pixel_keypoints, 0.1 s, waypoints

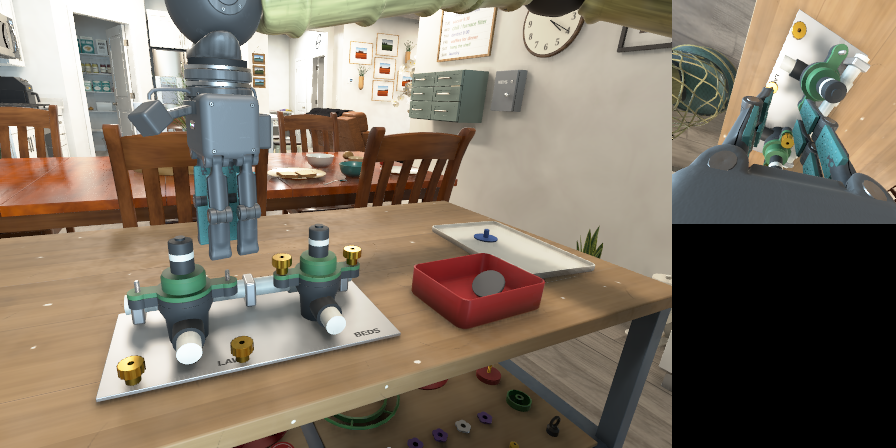R -122 10 423, -4 95 31, -53 -29 80, 38. Camera 1105, 4 -95 -31

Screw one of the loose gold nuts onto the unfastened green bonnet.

R412458536427625535406594527
